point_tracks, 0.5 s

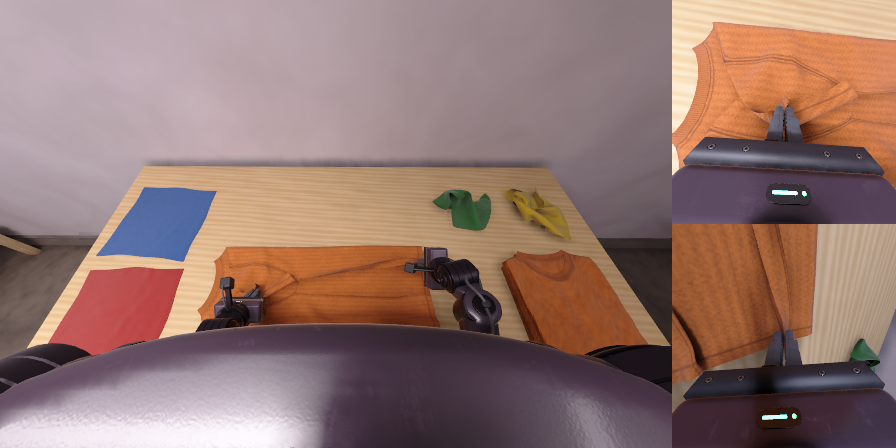R 274 124 714, 0 3 100, 0 -100 3, 4. L -237 203 655, 0 -11 99, 100 0 0, 3. Base. Head 0 58. Camera 1497, 0 -53 -85
0: (438.6, 268.3, 0.594)
1: (421.2, 265.5, 0.713)
2: (421.1, 258.0, 0.714)
10: (235.9, 313.2, 0.536)
11: (257.9, 292.4, 0.655)
12: (250.1, 292.4, 0.655)
base: (0.000, 0.000, 0.000)
head: (0.000, 1.014)

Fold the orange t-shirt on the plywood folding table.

0: (438.3, 260.2, 0.594)
1: (421.8, 269.8, 0.706)
2: (420.6, 253.9, 0.716)
10: (235.5, 306.0, 0.534)
11: (264.1, 292.9, 0.654)
12: (243.5, 292.9, 0.654)
